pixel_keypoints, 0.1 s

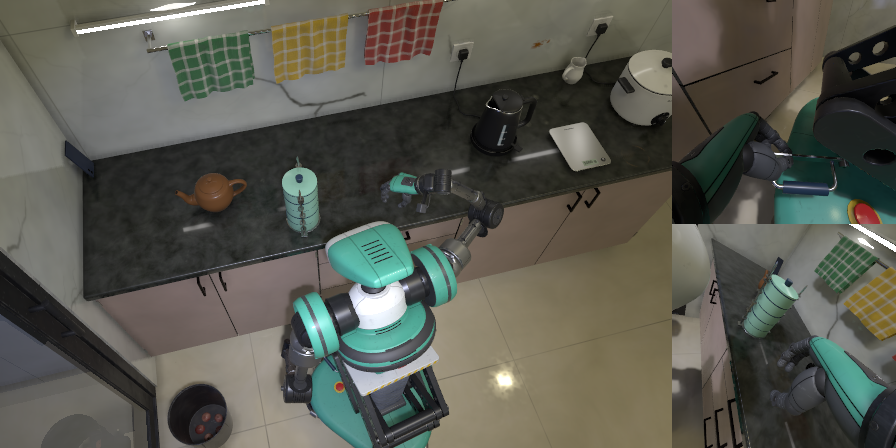R 188 -75 1753, -15 45 88, -88 -47 9, 36, tips 15 21 124, 24 72 125, 6 72 125, -10 40 66, -21 39 59. L -14 533 2243, 57 62 54, -51 78 -35, 0, tips 14 -38 124, 17 -50 125, 6 -45 63, -10 -43 56, -22 -42 51. Base. Camera 2518, -1 -52 -85

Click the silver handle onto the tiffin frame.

R565436500564471500547458500t500500500m500500500r500500500l500500499 L472663495488689495490683495t508473488i505527485m500500500r500500500l500500500 B500500500
